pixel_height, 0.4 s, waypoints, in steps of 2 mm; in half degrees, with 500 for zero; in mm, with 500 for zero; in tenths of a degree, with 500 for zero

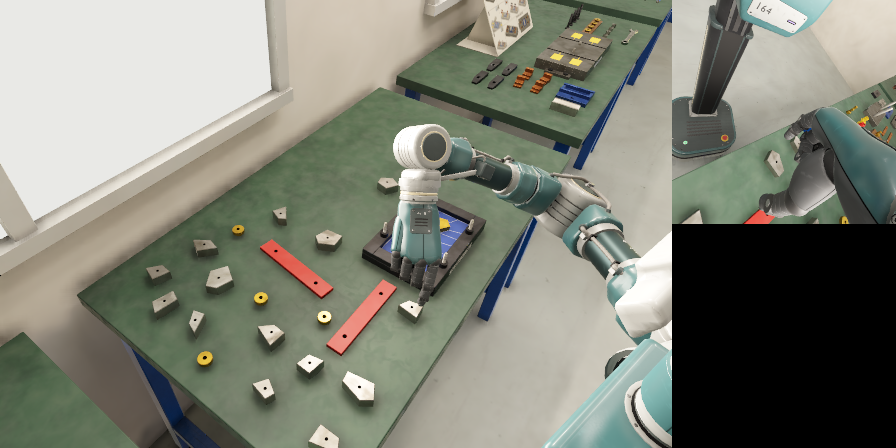R 157 619 519, 1 100 0, -5 0 -100, 52, tips 15 1 124, 15 92 125, 6 44 74, -10 40 66, -21 39 59. Base. Camera 1696, 2 69 72, 100 -2 0

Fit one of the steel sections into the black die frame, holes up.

R391319501500437501499t500500500i500500500m500500500l500500500 B500500500
